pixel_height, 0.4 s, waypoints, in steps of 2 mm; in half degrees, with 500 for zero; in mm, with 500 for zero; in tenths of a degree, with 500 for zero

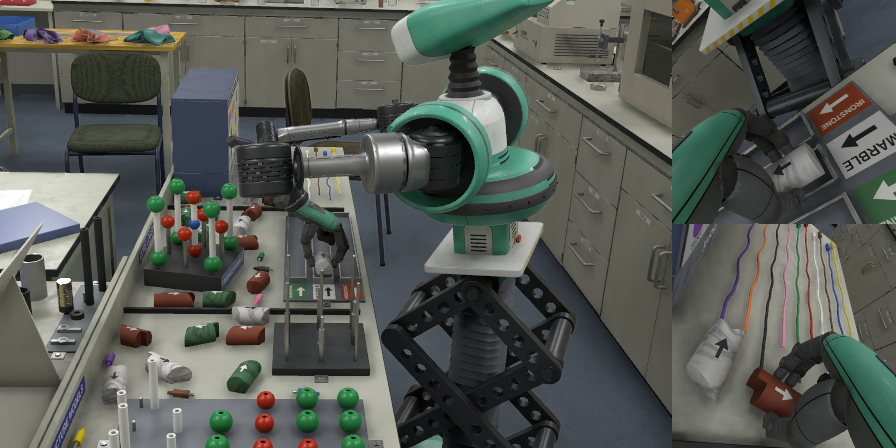R -144 738 2137, 0 100 0, 26 0 97, 35, tips 15 22 124, 24 72 125, 6 72 125, -10 41 66, -21 39 59. L -4 720 1668, 3 100 -1, -100 3 -4, 32, tips 16 -23 124, 24 -70 126, 6 -70 125, -10 -43 56, -22 -42 51. Base. Camera 1562, 1 36 93, 100 -3 0

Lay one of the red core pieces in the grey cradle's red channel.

R273198409500499500482t501518496i499490498m500490497r500499497l500500498 L322265415500500500501t500501500i500499500m500499500r500500500l500500500 B500500500
